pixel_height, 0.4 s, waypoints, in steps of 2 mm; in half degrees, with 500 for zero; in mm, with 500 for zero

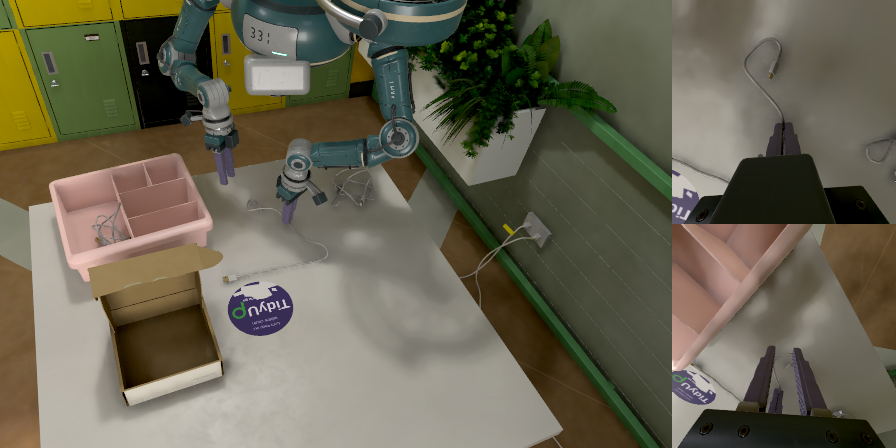R -184 919 1009, 10 99 -10, 35 6 94, 25. L -25 988 944, -10 99 9, 59 -2 81, 2. Camera 1762, 7 72 69, 99 -10 0

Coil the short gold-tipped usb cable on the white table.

L287215383499505499498
